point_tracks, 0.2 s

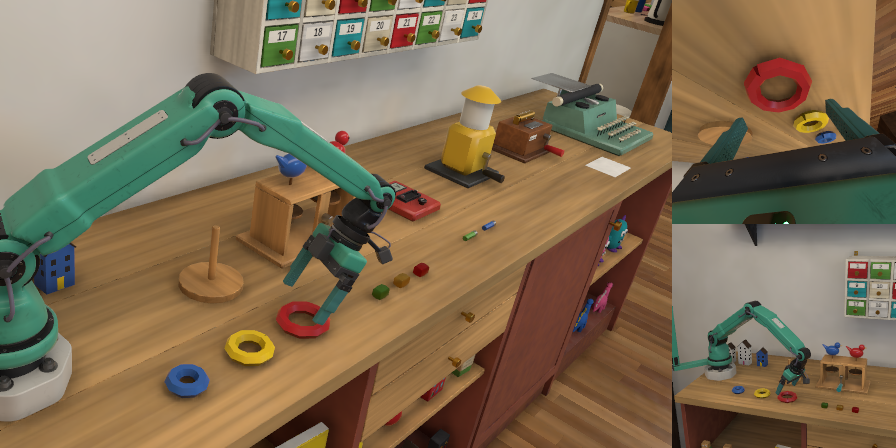R -53 128 1254, -55 82 18, 47 47 -74, 110. Camera 1636, 16 -87 -46
0: (342.4, 240.2, 1.232)
1: (288.8, 276.6, 1.302)
2: (321.6, 317.8, 1.205)

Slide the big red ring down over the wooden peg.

0: (342.4, 254.1, 1.249)
1: (289.5, 289.1, 1.319)
2: (321.8, 330.9, 1.222)
